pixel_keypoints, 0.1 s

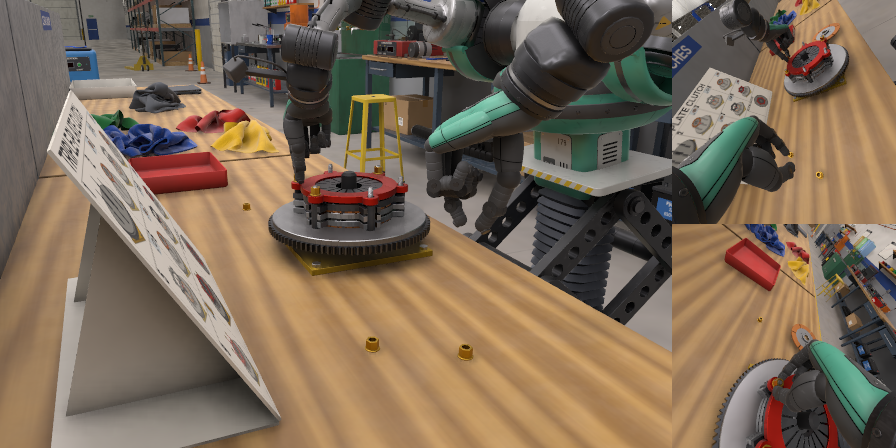R -59 -83 928, 3 95 32, -13 -31 94, 2, tips 15 35 125, 16 59 126, 7 44 74, -10 40 66, -21 39 59. L 136 -6 582, 0 94 34, 73 23 -64, 2, tips 16 -34 123, 16 -60 124, 6 -43 73, -10 -40 65, -21 -39 59. Base. Camera 342, -1 -95 -32

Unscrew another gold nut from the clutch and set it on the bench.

R459309501465423504460420497t501516494i502487495m500500498r500500498l501500498 L639304516637485515624478513t500498499i500502499m500500500r500500500l501500499 B500500500
